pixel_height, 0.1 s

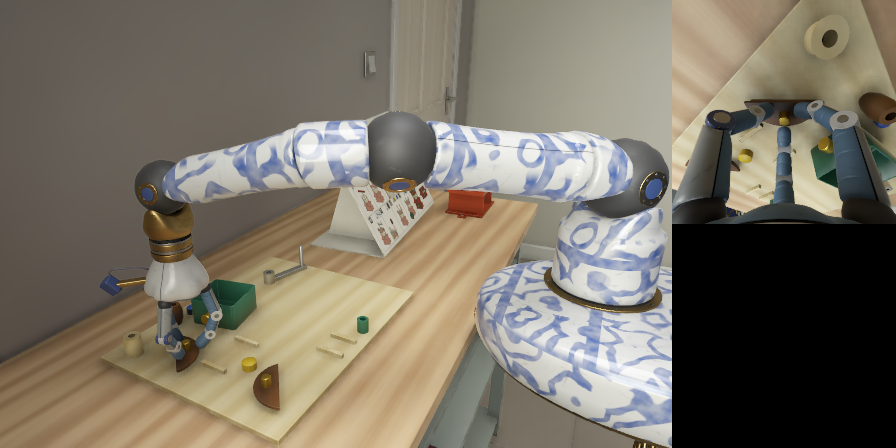R -243 440 657, 0 100 0, 21 0 98, 28, tips 0 -22 146, 19 11 146, -19 11 147. Base. Camera 475, -1 35 94, 100 2 0

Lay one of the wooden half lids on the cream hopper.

R185341034500500500497t500502500i498499500m503498500
